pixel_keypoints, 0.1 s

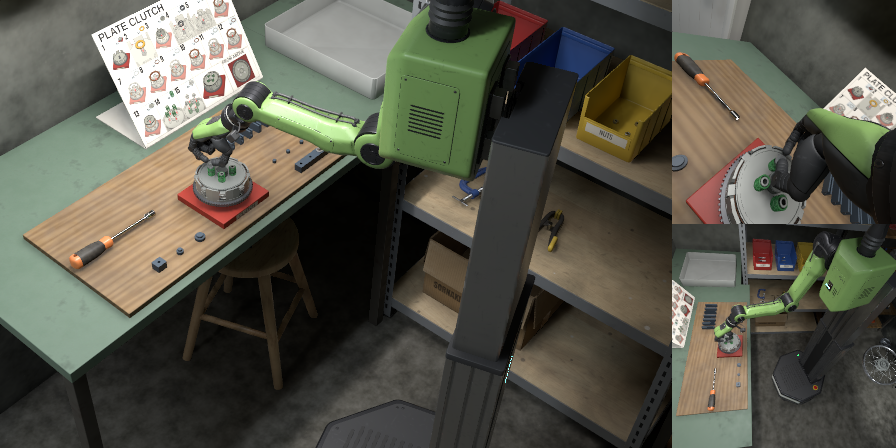R -281 -135 2091, -3 73 68, -91 -31 29, 3, tips 20 34 106, 19 58 108, 7 44 73, -10 41 65. Base. Camera 2317, 4 -73 -69

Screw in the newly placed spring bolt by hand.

R372345500380411500370406500t494499500i505501500m500500500r500500499 B500500500
